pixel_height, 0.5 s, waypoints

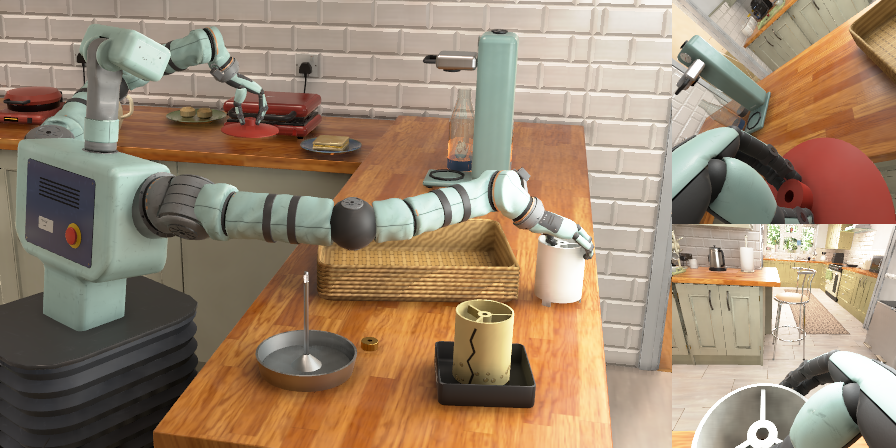R 456 626 1676, 40 76 52, 80 0 -60, 58, tips 13 4 104, 18 75 105, 3 74 106. L -196 482 2130, 0 100 0, -92 0 -38, 20, tips 12 -20 104, 20 -52 106, 5 -54 105. Base. Camera 743, 0 33 94, 100 -1 0

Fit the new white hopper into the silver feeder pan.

R569246116500500500478t501522498i499486499m500491499 L250119261500500500485t502484496i498510497m500506498 B500500500
